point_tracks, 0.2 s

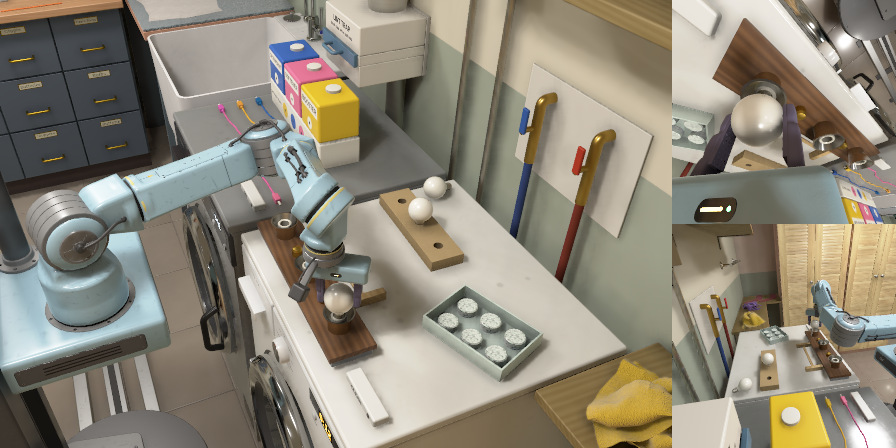R -20 123 1112, 0 79 61, -98 -12 17, 52. Base. Camera 883, 0 -79 -61
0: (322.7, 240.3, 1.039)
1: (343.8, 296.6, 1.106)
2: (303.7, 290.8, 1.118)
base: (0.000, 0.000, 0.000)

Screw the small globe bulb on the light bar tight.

0: (324.1, 239.4, 1.043)
1: (342.2, 297.6, 1.106)
2: (306.7, 287.8, 1.125)
